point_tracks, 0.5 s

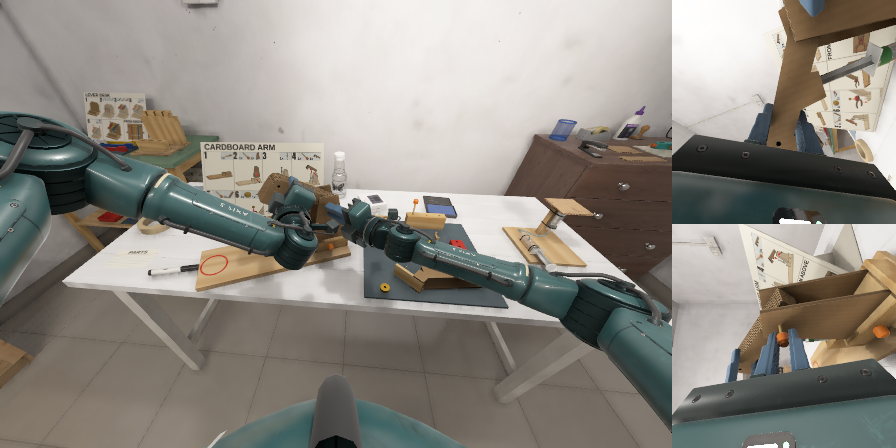R -12 -35 586, -70 -37 62, 24 69 68, 15. L -112 -86 538, -21 -60 77, -56 72 41, 31. Base. Head 0 38. Camera 515, 0 -79 -62
0: (366.6, 226.8, 0.512)
1: (328.9, 204.6, 0.574)
2: (332.2, 214.3, 0.598)
10: (291.4, 215.7, 0.445)
11: (283.4, 195.2, 0.548)
12: (293.6, 178.5, 0.528)
base: (0.000, 0.000, 0.000)
head: (0.001, 0.664)

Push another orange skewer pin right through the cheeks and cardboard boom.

0: (367.2, 227.0, 0.509)
1: (328.5, 202.5, 0.567)
2: (333.2, 216.3, 0.600)
10: (291.0, 217.8, 0.441)
11: (288.0, 191.3, 0.538)
12: (292.0, 184.8, 0.530)
